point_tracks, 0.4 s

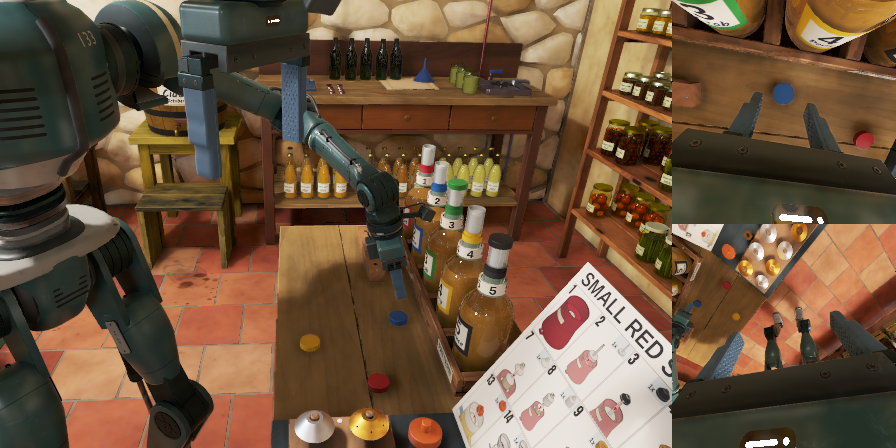R -74 -73 464, -3 89 45, -51 38 -77, 110. L 126 120 1023, 24 86 45, 2 46 -89, 53. Base. Camera 655, 3 -89 -45
0: (247.4, -0.3, 0.410)
1: (294.7, 126.8, 0.514)
2: (203.6, 163.7, 0.414)
10: (386.2, 231.7, 0.969)
11: (400.1, 293.2, 0.991)
12: (395.2, 272.6, 1.056)
base: (0.000, 0.000, 0.000)

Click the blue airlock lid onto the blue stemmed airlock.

0: (247.5, 0.0, 0.410)
1: (294.8, 127.0, 0.514)
2: (203.7, 163.8, 0.414)
10: (387.7, 245.1, 0.979)
11: (401.5, 305.7, 1.001)
12: (396.7, 284.6, 1.066)
